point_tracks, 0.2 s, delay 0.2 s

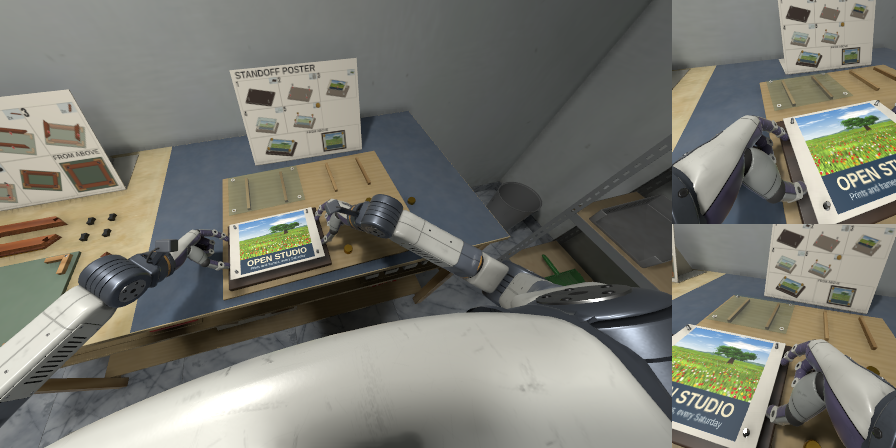R -40 12 633, -52 58 63, -20 -80 57, 38, tips 13 8 124, 22 87 126, 6 35 72, -9 35 64, -20 36 58. L -299 75 594, 53 33 78, 32 77 -55, 42, tips 20 -5 124, 24 -87 127, 5 -36 72, -9 -34 63, -20 -35 59. Base. Head -15 56. Camera 584, 0 -56 -83
0: (343.9, 199.9, 0.558)
1: (322.6, 235.9, 0.616)
2: (319.3, 219.3, 0.650)
3: (0.013, 0.008, 0.124)
4: (0.022, 0.087, 0.126)
5: (0.006, 0.035, 0.072)
6: (-0.009, 0.035, 0.064)
7: (-0.020, 0.036, 0.058)
10: (172.8, 238.6, 0.501)
11: (222.9, 261.3, 0.577)
12: (221.9, 241.8, 0.611)
13: (0.020, -0.005, 0.124)
14: (0.024, -0.087, 0.127)
15: (0.005, -0.036, 0.072)
16: (-0.009, -0.034, 0.063)
17: (-0.020, -0.035, 0.059)
base: (0.000, 0.000, 0.000)
head: (-0.262, 0.979)

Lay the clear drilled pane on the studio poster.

0: (345.9, 199.1, 0.557)
1: (324.5, 235.8, 0.614)
2: (320.9, 218.1, 0.650)
3: (0.016, 0.005, 0.125)
4: (0.021, 0.089, 0.125)
5: (0.006, 0.036, 0.071)
6: (-0.009, 0.035, 0.063)
7: (-0.020, 0.036, 0.059)
10: (170.0, 238.7, 0.498)
11: (220.7, 261.5, 0.575)
12: (219.9, 242.1, 0.608)
13: (0.013, -0.006, 0.124)
14: (0.020, -0.088, 0.125)
16: (-0.009, -0.034, 0.064)
